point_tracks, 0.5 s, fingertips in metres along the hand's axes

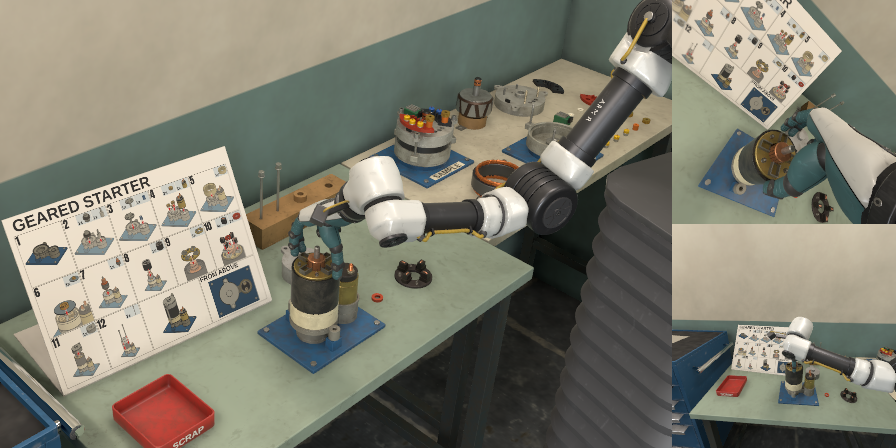R -32 61 1594, -5 83 55, -70 -43 58, 79, tips 15 0 124, 24 94 125, 6 94 125, -10 41 61, -22 41 55. Base. Camera 1107, 5 -83 -56
0: (319.1, 198.9, 1.528)
1: (336.7, 272.1, 1.566)
2: (296.7, 246.0, 1.623)
3 thumb: (0.015, 0.000, 0.124)
4 index: (0.024, 0.094, 0.125)
5 middle: (0.006, 0.094, 0.125)
6 ring: (-0.010, 0.041, 0.061)
7 little: (-0.022, 0.041, 0.055)
base: (0.000, 0.000, 0.000)

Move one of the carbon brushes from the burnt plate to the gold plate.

0: (319.8, 187.7, 1.516)
1: (337.4, 261.7, 1.554)
2: (297.3, 235.9, 1.611)
5 middle: (0.006, 0.093, 0.125)
6 ring: (-0.010, 0.041, 0.064)
7 little: (-0.021, 0.039, 0.060)
